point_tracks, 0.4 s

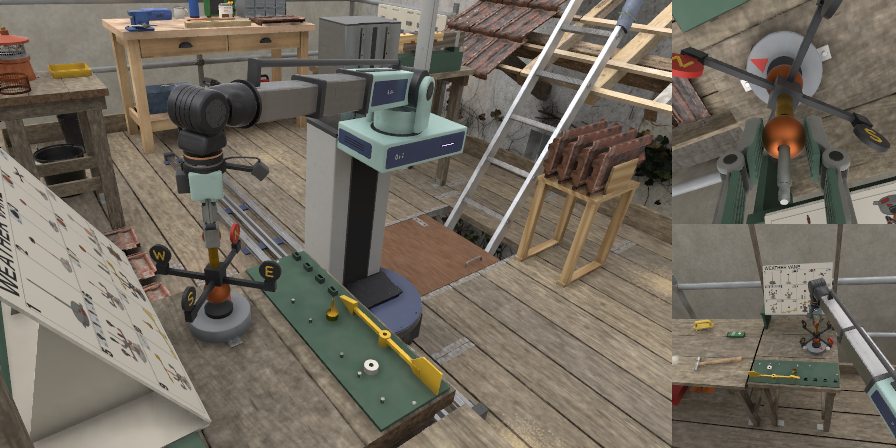R -224 17 845, -5 86 51, 25 50 -83, 31. Base. Camera 1424, 5 -86 -51
0: (204.4, 171.6, 0.784)
1: (210.3, 225.1, 0.866)
2: (211.3, 239.9, 0.824)
base: (0.000, 0.000, 0.000)

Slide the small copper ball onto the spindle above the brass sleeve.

0: (204.9, 175.2, 0.787)
1: (210.5, 226.8, 0.874)
2: (211.7, 244.7, 0.823)
